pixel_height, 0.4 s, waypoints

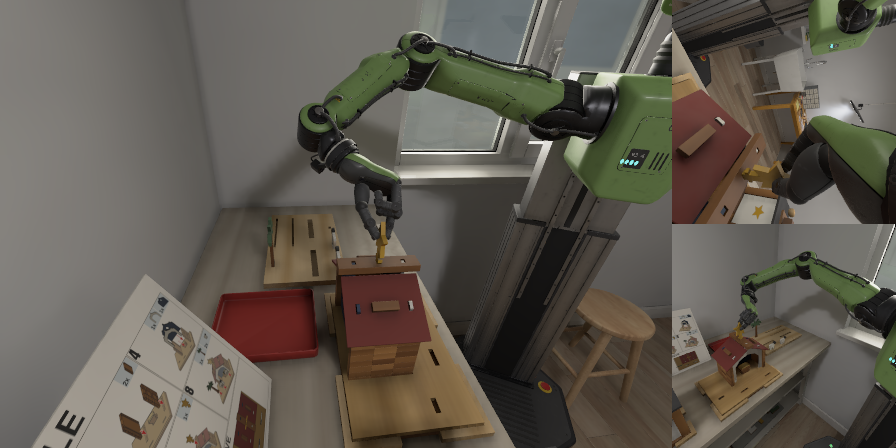R 89 267 444, 9 71 -70, 99 -3 11, 0, tips 16 36 124, 16 55 126, 6 45 67, -10 42 59. Base. Camera 536, 2 50 87, 100 -4 0

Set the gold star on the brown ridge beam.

R380234262500500501500t501506498i501494498m500500500r500500500 B500500500
